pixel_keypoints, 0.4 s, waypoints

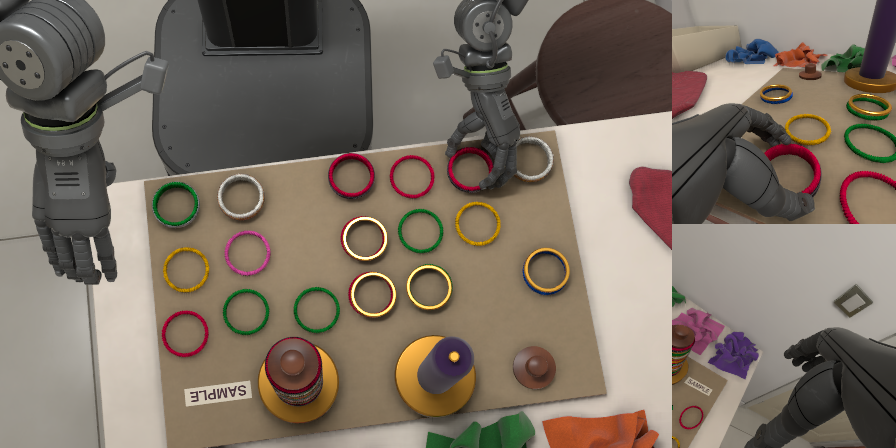R -212 -3 930, -1 25 97, 2 97 -25, 81, tips 13 -10 103, 18 89 104, 3 90 105, -11 90 102, -24 88 86. L 188 -82 1408, -40 67 63, -73 -64 23, 55, tips 13 -6 104, 20 -71 105, 6 -78 105, -8 -33 53, -17 -32 48. Camera 1370, 1 -25 -97

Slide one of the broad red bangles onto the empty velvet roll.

R240439500273417500269574500 L677321480617397480651438482t499492500i500501500m500507499r500500497l500499497
